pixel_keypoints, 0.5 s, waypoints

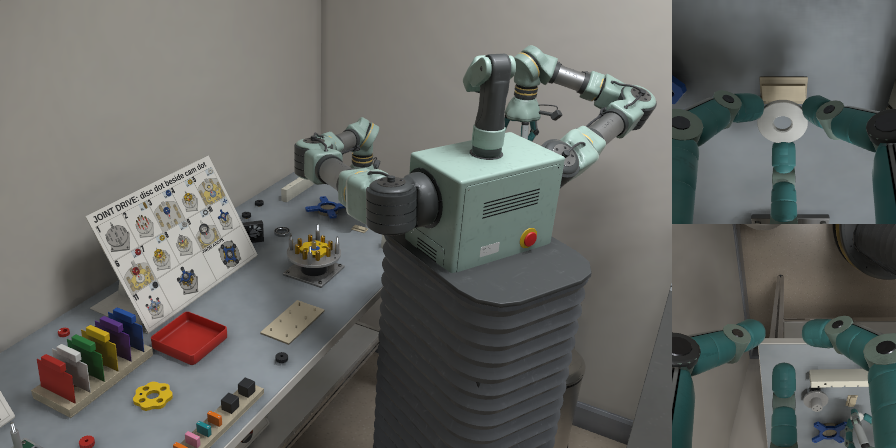R 499 -205 1971, -1 88 47, -87 22 -44, 30, tips 0 -23 147, 20 11 146, -20 12 146. L 72 -38 2088, -1 88 47, 100 2 0, 31, tips 0 23 147, 22 -12 147, -20 -12 147. Base. Camera 1004, 1 -88 -47

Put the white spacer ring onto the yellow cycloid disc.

R685325500t500500500i500500500m500500500 L512399449517458450505458450t500496499i495503499m504502499 B500500500
